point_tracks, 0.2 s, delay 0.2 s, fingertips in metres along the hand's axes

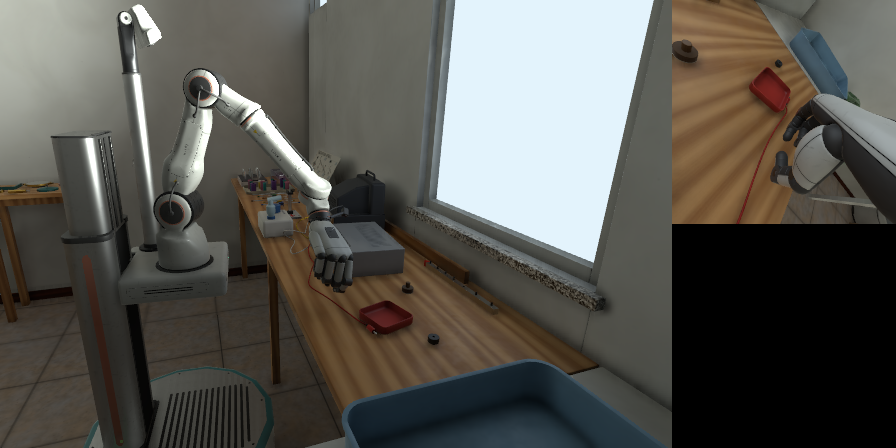R -17 187 1123, -17 96 20, 54 26 -80, 11, tips 24 44 155, 25 90 156, 9 62 105, -14 57 94, -30 56 84. Base. Camera 1358, 2 -96 -30
0: (336.2, 248.6, 1.099)
1: (326.2, 286.4, 1.135)
2: (331.9, 290.7, 1.111)
3 thumb: (0.024, 0.044, 0.155)
4 index: (0.025, 0.090, 0.156)
5 middle: (0.009, 0.062, 0.105)
6 ring: (-0.014, 0.057, 0.094)
7 little: (-0.030, 0.056, 0.084)
base: (0.000, 0.000, 0.000)

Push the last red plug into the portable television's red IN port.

0: (337.2, 251.7, 1.102)
1: (327.3, 289.3, 1.139)
2: (332.9, 293.6, 1.114)
4 index: (0.025, 0.089, 0.156)
6 ring: (-0.014, 0.057, 0.093)
base: (0.000, 0.000, 0.001)
